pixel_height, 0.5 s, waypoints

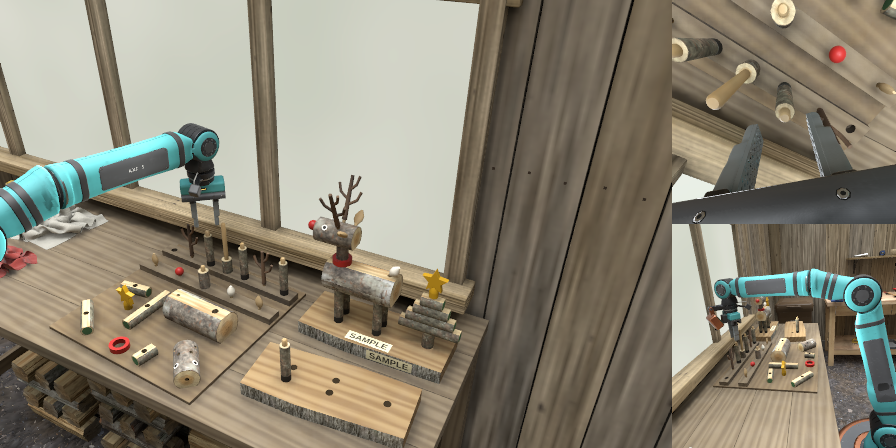R -337 763 1313, 0 100 0, -97 0 -24, 42. Base. Camera 930, 1 50 86, 100 -1 0

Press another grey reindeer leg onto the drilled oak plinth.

R207234124501500499500
